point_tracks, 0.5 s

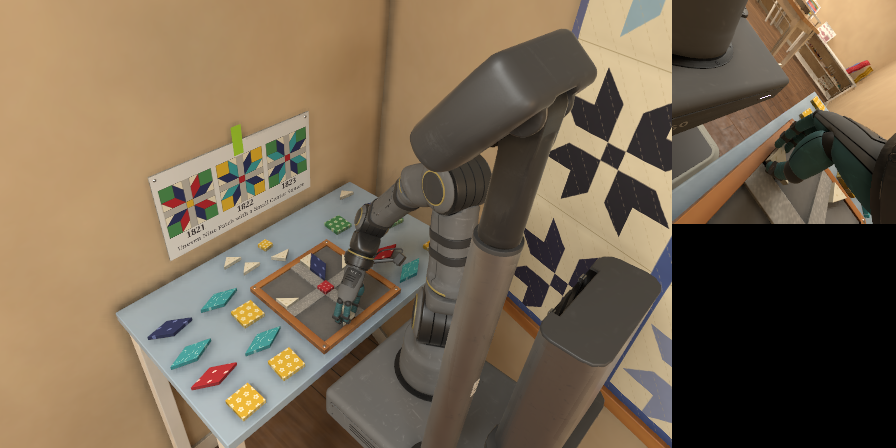R 30 201 1091, -1 78 63, -54 52 -66, 22, tips 12 21 104, 18 54 105, 3 59 106. Base. Camera 1691, 1 -78 -63
0: (350.2, 274.8, 1.016)
1: (353.7, 307.4, 1.105)
2: (343.7, 319.8, 1.077)
3: (0.012, 0.021, 0.104)
4: (0.018, 0.054, 0.105)
5: (0.003, 0.059, 0.106)
base: (0.000, 0.000, 0.000)

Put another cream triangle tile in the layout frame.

0: (350.2, 276.8, 1.019)
1: (351.9, 311.2, 1.103)
2: (345.5, 319.2, 1.085)
3: (0.012, 0.025, 0.104)
4: (0.018, 0.053, 0.105)
5: (0.003, 0.056, 0.105)
